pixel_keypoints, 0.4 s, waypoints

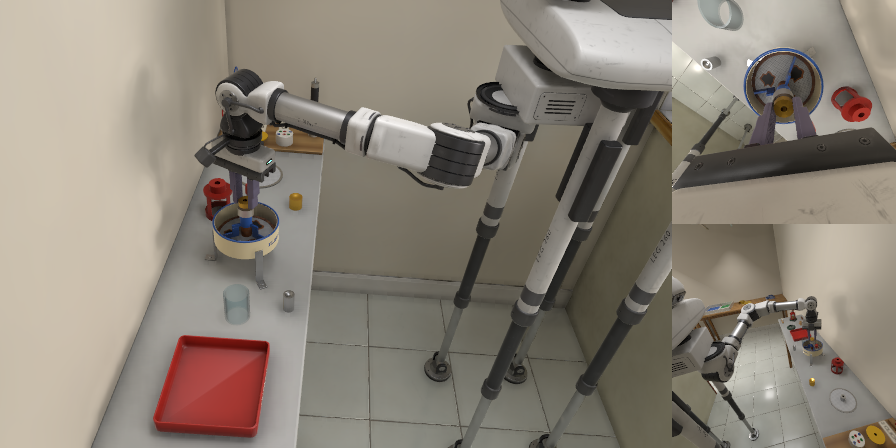R -177 -49 1049, -7 76 64, -88 -35 32, 25. Camera 801, 7 -77 -63

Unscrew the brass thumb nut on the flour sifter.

R406382500418459511400464487
